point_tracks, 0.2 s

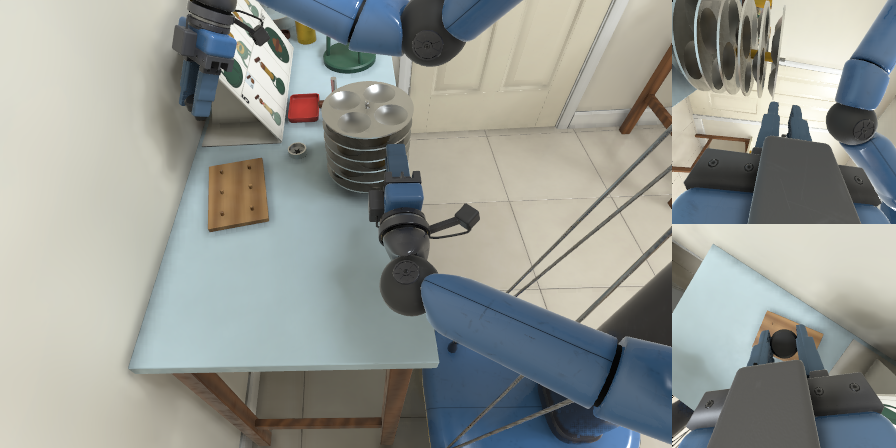R -237 -202 679, -33 82 47, -68 -55 48, 32. L 93 -104 634, 0 -81 58, -4 -58 -81, 16. Base. Camera 1442, -6 -61 -79
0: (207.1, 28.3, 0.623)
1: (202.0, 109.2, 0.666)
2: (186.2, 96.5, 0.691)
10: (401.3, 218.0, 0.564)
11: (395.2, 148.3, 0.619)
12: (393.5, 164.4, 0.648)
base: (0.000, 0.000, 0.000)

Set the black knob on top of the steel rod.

0: (201.1, 15.3, 0.605)
1: (195.3, 97.0, 0.653)
2: (187.5, 92.9, 0.661)
10: (401.3, 218.1, 0.564)
11: (395.2, 148.3, 0.619)
12: (393.5, 164.5, 0.648)
base: (0.000, 0.000, -0.001)
